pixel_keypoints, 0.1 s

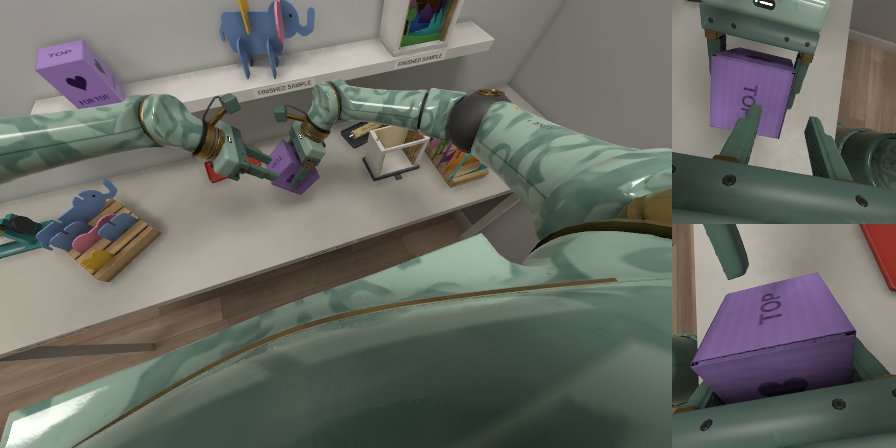R -126 -148 614, -56 57 61, -37 -82 43, 84. L -159 -133 527, 60 15 78, 36 83 -44, 45. Camera 629, 0 -45 -89

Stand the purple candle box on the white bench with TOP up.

R481377528459442519451403510 L368380474427432473420396485
